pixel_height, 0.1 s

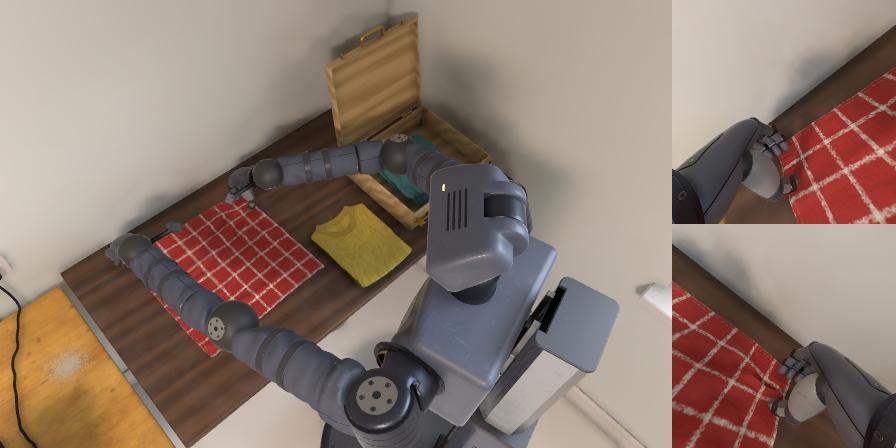R -200 1251 934, 0 100 0, -67 0 75, 39, tips 15 20 125, 21 73 125, 4 73 125, -12 74 121, -28 75 109. L -440 1251 735, 1 100 -1, 66 -1 -75, 38, tips 15 -20 124, 21 -73 125, 4 -73 125, -13 -73 122, -28 -76 109. Base. Camera 1266, 3 82 57, 100 -4 0

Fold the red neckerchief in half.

R244201010500500500501t500500500i499500500m500500500r499500501l500500500 L139263012500500500499t500499500i500500500m500500500r500500500l500501500
